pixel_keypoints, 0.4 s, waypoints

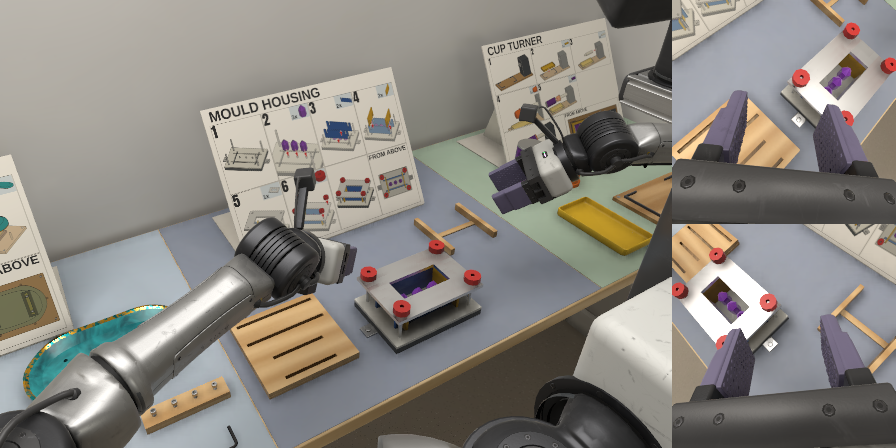R 277 -56 940, -81 40 43, 14 -58 80, 60. L -14 44 807, 31 2 95, 93 21 -31, 60. Base. Camera 693, -1 -81 -59

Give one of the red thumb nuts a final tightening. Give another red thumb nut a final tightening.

done
